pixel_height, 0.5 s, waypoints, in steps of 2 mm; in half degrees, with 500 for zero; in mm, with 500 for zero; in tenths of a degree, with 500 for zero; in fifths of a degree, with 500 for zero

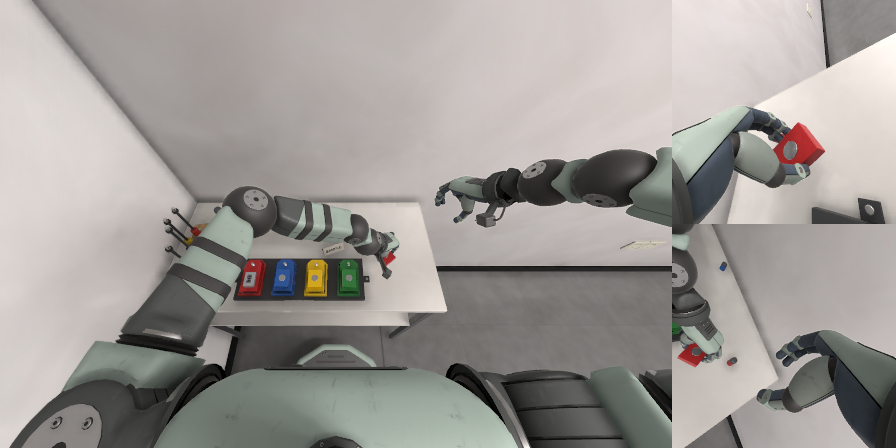R 268 425 325, -1 100 0, -42 0 91, 43, tips 13 11 104, 20 67 106, 6 67 105, -8 34 55. L 159 664 326, 0 100 1, -79 0 -61, 38, tips 13 -13 104, 20 -64 105, 5 -64 105, -8 -34 50. Base. Head 0 56. Camera 1555, 0 83 56, 100 0 0

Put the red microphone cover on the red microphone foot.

R448209565500500500501t500500500i500500500m500500500r500500500 L341257454499525500486t502473493i499514497m500514496r500498497 B500500500
